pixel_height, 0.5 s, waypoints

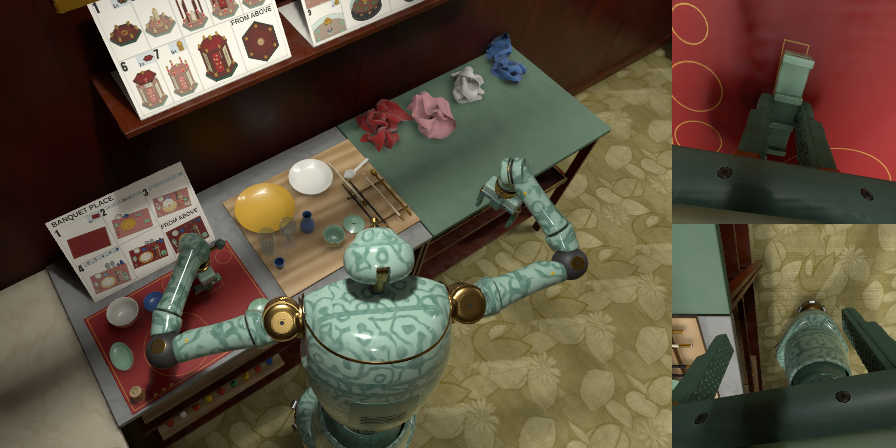R 527 1393 934, 0 100 2, 73 1 -68, 99. L -352 1576 775, 0 100 -1, 58 -1 -82, 21. Base. Camera 1627, 3 84 54, 100 -3 0

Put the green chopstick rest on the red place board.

R493212233 L205284041500502501488 B500500499
